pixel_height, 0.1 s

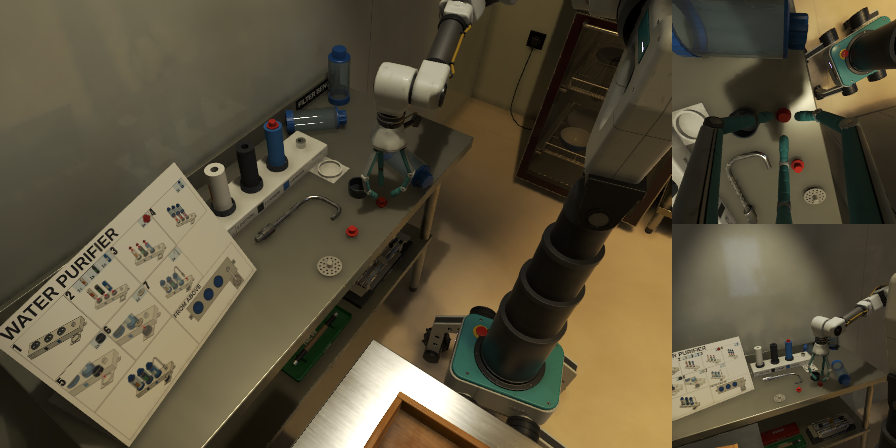R 117 825 859, 0 100 0, 12 0 -99, 39, tips 0 -26 200, 22 12 199, -23 13 200. Base. Camera 884, 0 74 67, 100 0 0

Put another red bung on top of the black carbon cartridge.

R382189058t500500500i500500500m500500500 B500500500
